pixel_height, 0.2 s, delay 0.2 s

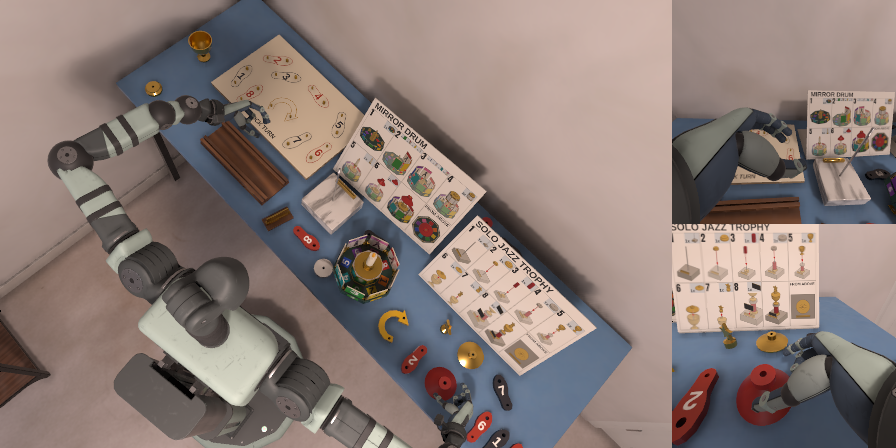R 455 1524 54, -24 66 71, 95 0 33, 49, tips 13 -3 105, 13 80 105, 5 37 62, -8 34 55. L -93 1258 716, 70 61 -37, -46 -1 -89, 36, tips 13 -15 105, 20 -64 105, 5 -64 105, -8 -34 55. Base. Camera 1586, 8 94 33, 100 -9 0

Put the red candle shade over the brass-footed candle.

R445383044500500500482t500506499i500493500m500499500r500500501 L260126328500500500499t500500500m500500500r500500500 B500500500
